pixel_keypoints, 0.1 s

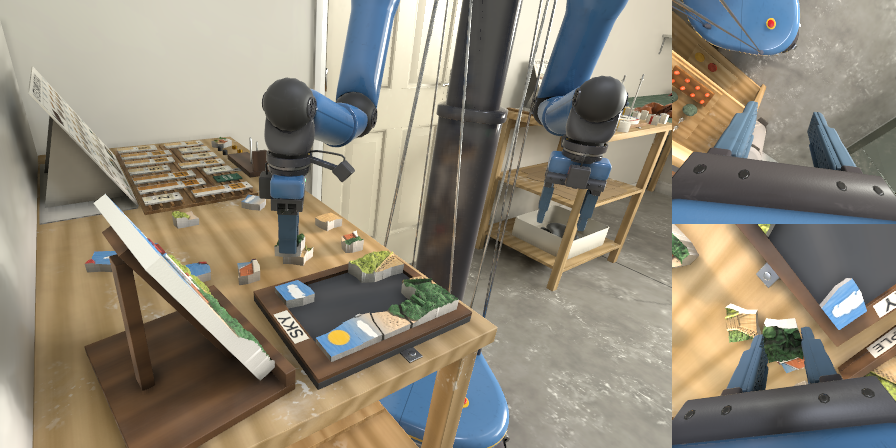R -80 25 711, -5 89 45, 2 45 -89, 40. L 431 -10 802, -5 89 44, 91 22 -35, 60. Base. Camera 416, 5 -90 -44

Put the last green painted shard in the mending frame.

R487433467481524463488547475 L742401500 B500500500
